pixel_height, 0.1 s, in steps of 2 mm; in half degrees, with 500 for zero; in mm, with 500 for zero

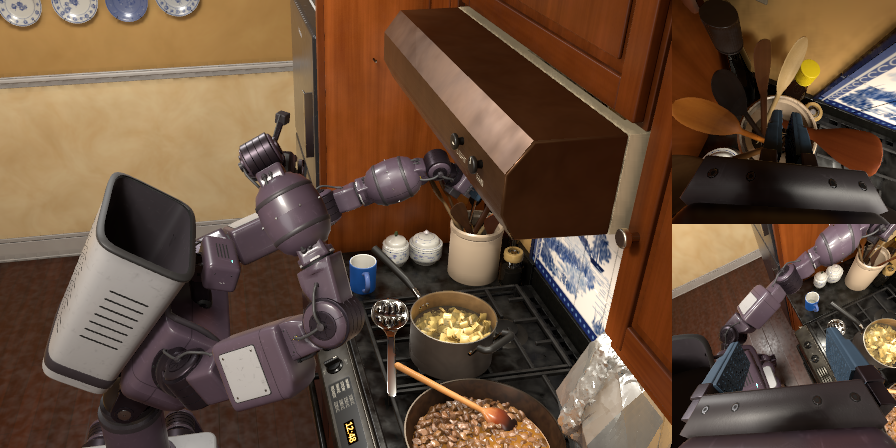R -130 677 1390, 12 61 79, 99 -1 -15, 94. L 400 956 1818, 73 64 24, 35 -5 -94, 9. Camera 2139, 0 50 86, 100 1 0

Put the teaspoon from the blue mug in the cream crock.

R279172731 L476192591500500500511
